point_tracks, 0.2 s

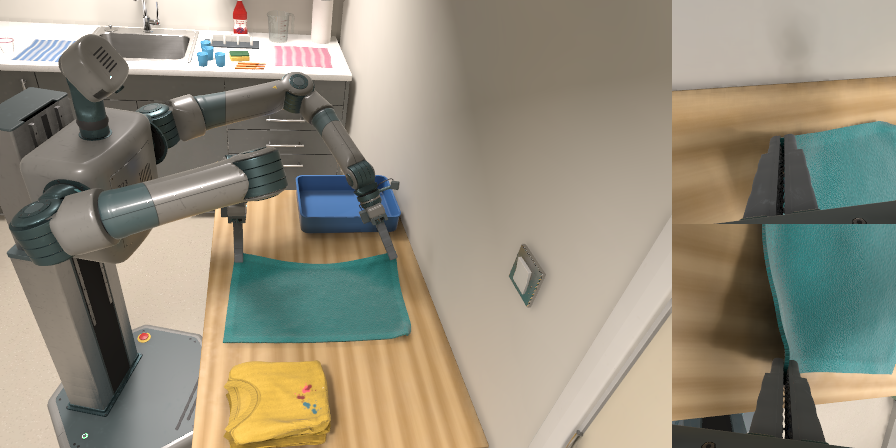R -278 95 1412, -3 96 27, 15 27 -95, 3. L 169 92 1483, 38 91 18, 5 17 -98, 3. Base. Camera 1798, 8 -79 -61
0: (236.8, 215.7, 1.380)
1: (238.0, 254.9, 1.423)
2: (237.7, 257.6, 1.400)
10: (376.7, 217.4, 1.461)
11: (391.8, 254.6, 1.471)
12: (390.6, 252.8, 1.494)
base: (0.000, 0.000, 0.000)

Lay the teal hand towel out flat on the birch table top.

0: (236.7, 215.6, 1.398)
1: (238.0, 254.2, 1.442)
2: (237.7, 257.0, 1.418)
10: (375.1, 217.2, 1.481)
11: (390.0, 253.9, 1.491)
12: (388.9, 252.4, 1.512)
